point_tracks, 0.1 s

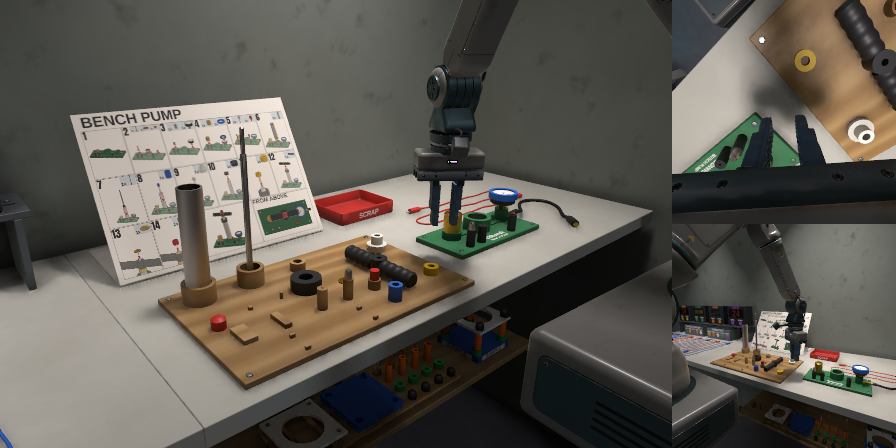R 190 -11 920, 0 94 35, -100 2 -6, 23. Base. Camera 386, 0 -94 -34
0: (448.2, 149.5, 0.878)
1: (454.8, 216.6, 0.921)
2: (430.8, 217.0, 0.919)
base: (0.000, 0.000, 0.000)

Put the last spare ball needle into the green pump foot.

0: (425.0, 154.1, 0.842)
1: (433.1, 223.0, 0.888)
2: (407.7, 225.0, 0.879)
